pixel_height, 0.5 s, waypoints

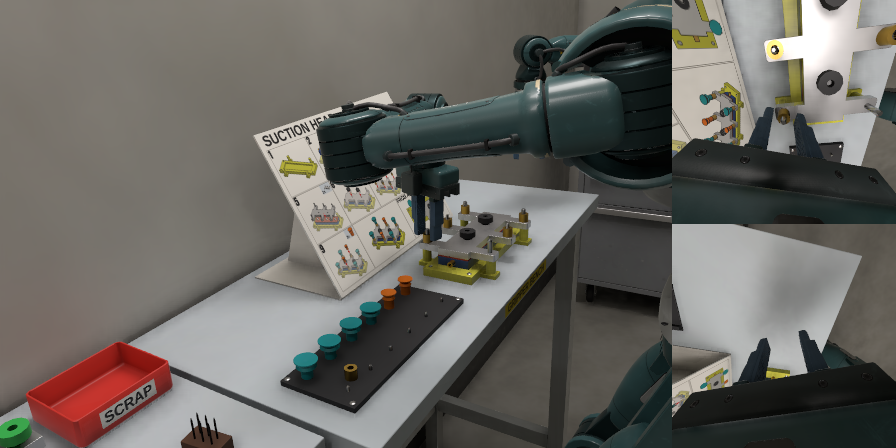R 383 347 1268, 0 100 -1, 98 0 -20, 41. L 130 402 1007, -1 100 0, 58 0 -82, 30. Base. Camera 468, -3 35 94, 100 8 0

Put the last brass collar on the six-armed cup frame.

R528152121500500500500 L422219095500500500500 B500500500
